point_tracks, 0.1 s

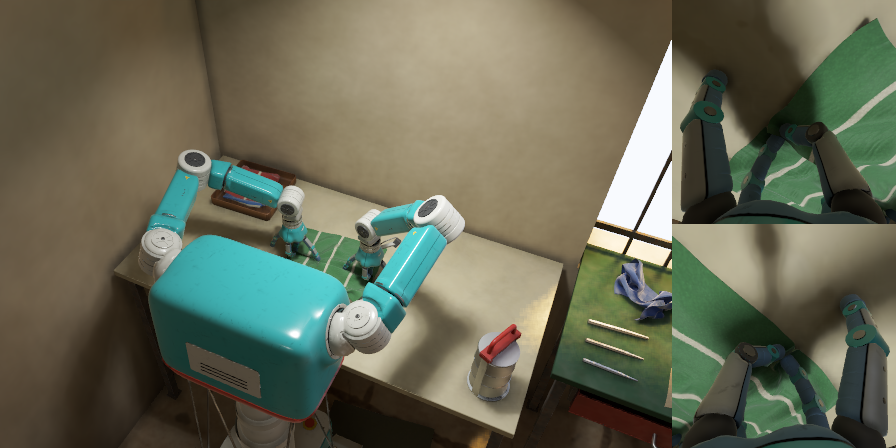R 99 153 1892, 1 71 71, -38 66 -65, 0, tips 0 -8 121, 75 0 121, 0 4 118, -76 0 122. L -129 85 1961, 0 71 71, 39 -65 65, 0, tips 0 3 121, 76 0 122, 0 -8 120, -79 0 120. Base. Camera 1460, 0 -71 -71
0: (369.0, 246.9, 1.807)
1: (369.0, 271.6, 1.899)
2: (366.7, 276.3, 1.886)
3: (0.000, -0.008, 0.121)
4: (0.075, 0.000, 0.121)
5: (0.000, 0.004, 0.118)
6: (-0.076, 0.000, 0.122)
10: (291.6, 223.2, 1.876)
11: (294.9, 248.1, 1.968)
12: (292.2, 252.5, 1.955)
13: (0.000, 0.003, 0.121)
14: (0.076, 0.000, 0.122)
15: (0.000, -0.008, 0.120)
16: (-0.079, 0.000, 0.120)
base: (0.000, 0.000, 0.000)

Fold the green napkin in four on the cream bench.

0: (369.3, 247.7, 1.810)
1: (369.3, 272.4, 1.901)
2: (367.0, 277.2, 1.888)
3: (0.000, 0.009, 0.109)
5: (0.000, -0.017, 0.103)
6: (-0.075, 0.000, 0.121)
10: (291.7, 223.9, 1.879)
11: (294.8, 248.9, 1.970)
12: (292.1, 253.2, 1.957)
13: (0.000, -0.013, 0.109)
14: (0.075, 0.000, 0.121)
15: (0.000, 0.016, 0.102)
16: (-0.076, 0.000, 0.122)
